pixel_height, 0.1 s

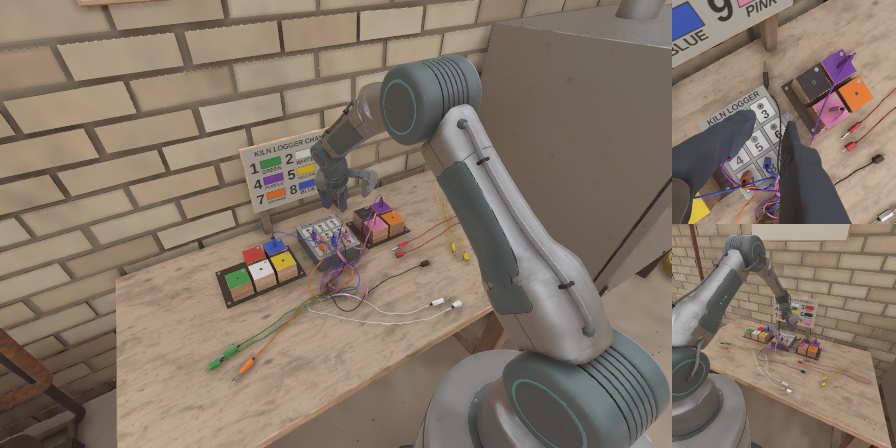R 1 600 804, 11 94 32, 94 1 -34, 36. Base. Camera 760, -2 64 77, 100 3 0

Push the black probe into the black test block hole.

R339209149500493499500
